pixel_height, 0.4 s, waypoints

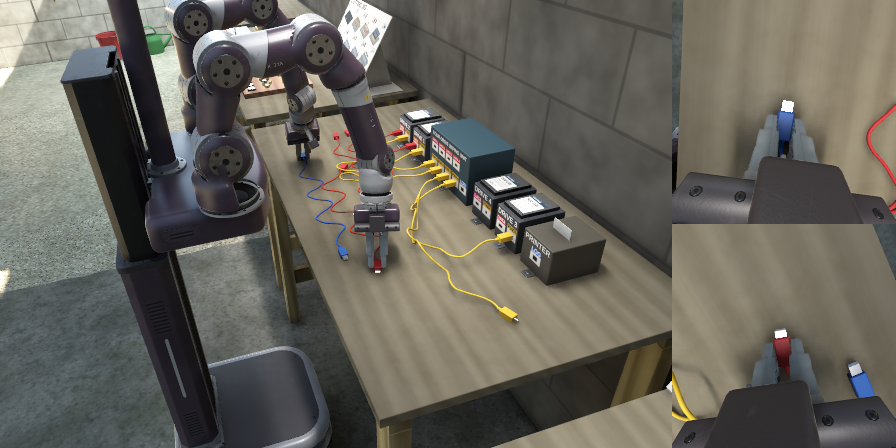R 47 714 929, -2 96 -30, -100 -1 3, 16. L -145 714 1476, -9 93 37, 98 1 22, 16. Base. Camera 732, -3 55 83, 100 6 0

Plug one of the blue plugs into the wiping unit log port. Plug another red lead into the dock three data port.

R401213126501447500484 L320124133500548500484 B500500500
